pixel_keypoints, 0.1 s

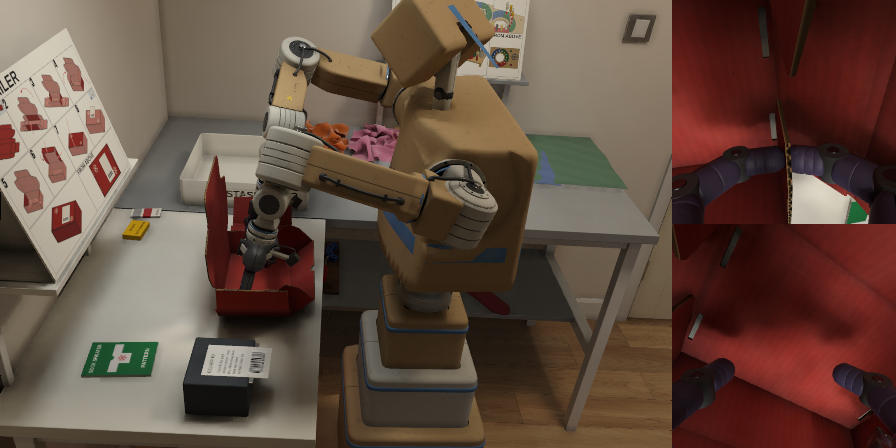R -175 67 1464, -21 88 42, 54 46 -71, 68, tips 0 -42 142, 0 42 143. L -196 157 1343, -31 87 38, 4 41 -91, 0, tips 0 8 129, 0 -7 130. Base. Camera 1680, 6 -85 -52

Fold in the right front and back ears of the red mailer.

R430462497414521495432546500t500501499i500498500 L420539501404617501405610501t500488491i500521485
